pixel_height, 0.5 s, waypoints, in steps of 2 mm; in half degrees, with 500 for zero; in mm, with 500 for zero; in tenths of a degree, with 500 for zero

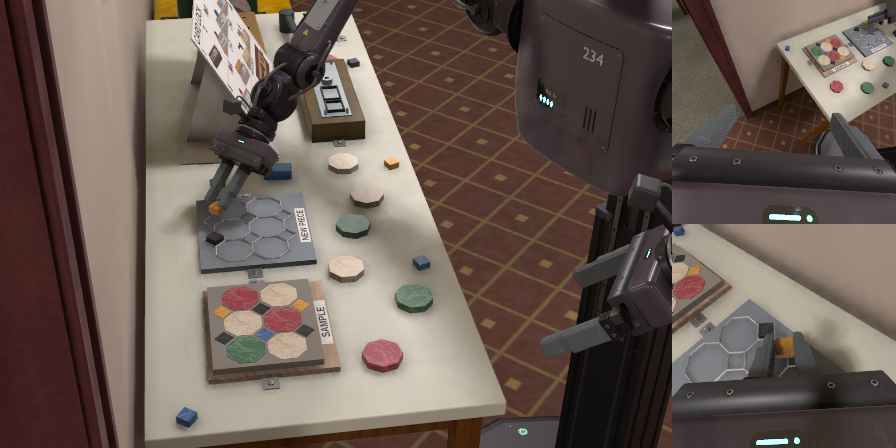R -204 1005 1523, -46 62 -64, -81 1 59, 21. L 242 671 817, -66 68 32, 43 -1 90, 110. Base. Camera 1920, 0 57 82, 100 0 0

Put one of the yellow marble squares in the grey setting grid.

R212201451500501500479 L571308624 B500500500
